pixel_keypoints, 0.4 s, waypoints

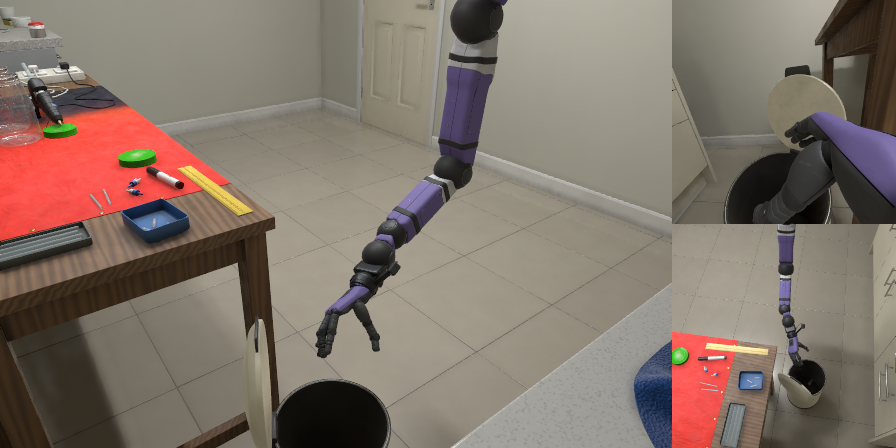R 31 258 1002, 14 93 -35, -91 -2 -42, 93, tips 15 -10 122, 21 103 119, 4 105 123, -13 106 119, -29 101 99. Camera 1187, 0 -88 -47

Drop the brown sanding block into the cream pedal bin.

R511576505543656504495661504t500500500i500500500m500499500r500500500l500500500
